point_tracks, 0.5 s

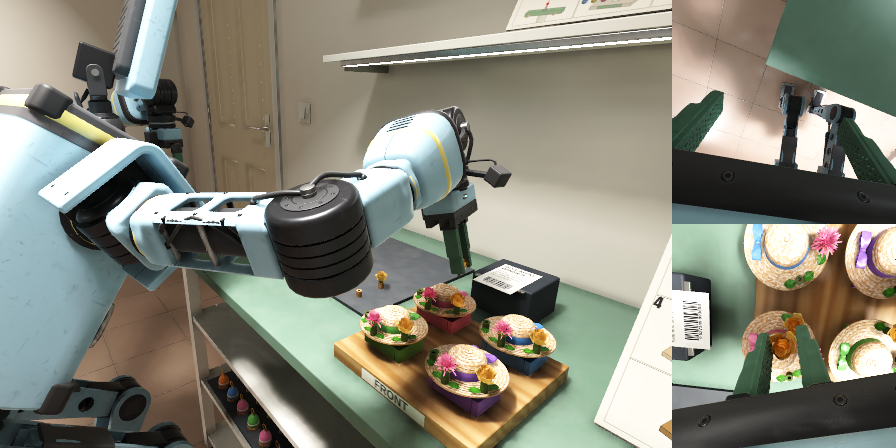R 201 63 642, 21 97 14, -57 24 -79, 24. L -453 -137 1082, 0 95 31, 73 21 -65, 110. Base. Camera 407, 0 -95 -31
0: (447.4, 188.9, 0.625)
1: (464.1, 257.8, 0.659)
2: (455.3, 266.3, 0.625)
10: (162.0, 127.1, 1.045)
11: (179.3, 175.6, 1.039)
12: (157.5, 169.5, 1.124)
base: (0.000, 0.000, 0.000)

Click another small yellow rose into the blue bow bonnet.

0: (474.5, 207.5, 0.587)
1: (489.4, 282.4, 0.611)
2: (485.1, 287.1, 0.596)
